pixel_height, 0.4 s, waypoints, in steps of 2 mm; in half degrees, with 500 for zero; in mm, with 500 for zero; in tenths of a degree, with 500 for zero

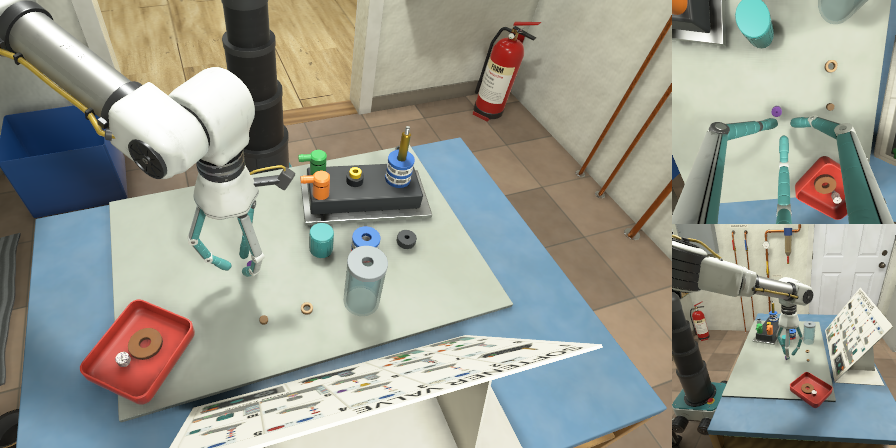R -127 627 450, 0 100 -1, -29 -1 -96, 23, tips 0 -18 199, 16 9 200, -16 9 200. Base. Camera 1484, 3 76 65, 100 -5 0

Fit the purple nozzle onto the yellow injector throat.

R250252428500500500499t500500500i500500500m500500500 B500500500
